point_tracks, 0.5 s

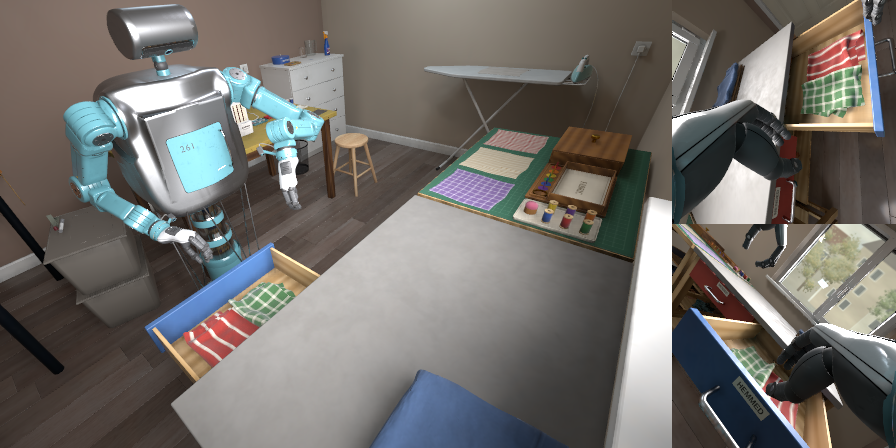R -416 107 1002, 49 79 36, 80 -24 -56, 34, tips 15 22 125, 21 71 126, 4 71 126. L -132 -75 1030, 21 67 71, -9 -71 70, 34, tips 15 -23 124, 21 -71 125, 4 -71 125. Base. Camera 1461, -7 -81 -58
0: (176.9, 226.8, 0.958)
1: (197.8, 258.4, 1.017)
2: (207.5, 255.3, 0.987)
3: (0.015, 0.022, 0.125)
4: (0.021, 0.071, 0.126)
5: (0.004, 0.071, 0.126)
10: (282.1, 170.6, 0.945)
11: (294.3, 194.5, 1.049)
12: (294.3, 205.5, 1.011)
13: (0.015, -0.023, 0.124)
14: (0.021, -0.071, 0.125)
15: (0.004, -0.071, 0.125)
base: (0.000, 0.000, 0.000)

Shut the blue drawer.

0: (178.2, 234.1, 1.022)
1: (198.9, 265.1, 1.064)
2: (204.3, 262.3, 1.025)
3: (0.015, 0.023, 0.125)
10: (303.7, 159.3, 0.968)
11: (309.1, 187.1, 1.066)
12: (312.9, 195.8, 1.026)
14: (0.021, -0.072, 0.125)
